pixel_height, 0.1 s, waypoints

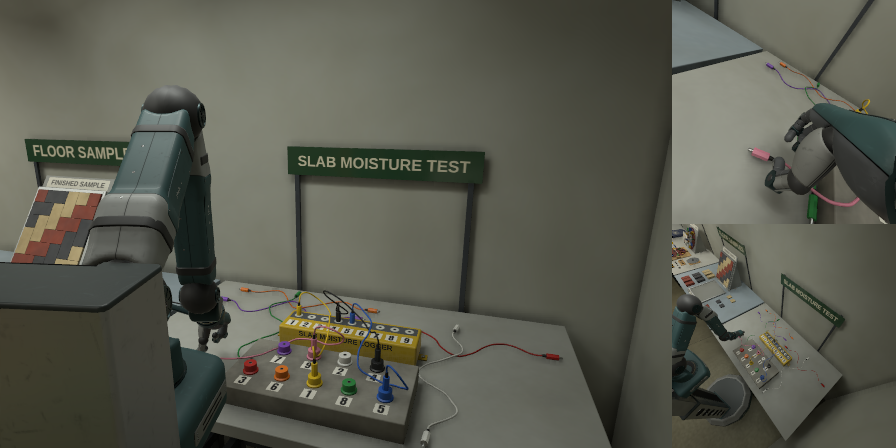R -303 555 943, -24 97 8, 31 0 95, 17, tips 17 25 106, 17 70 107, 6 43 75. Base. Camera 597, 0 25 97, 100 0 0

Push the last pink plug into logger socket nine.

R203354020500500500499t500500501i500500500m500500499 B500500500
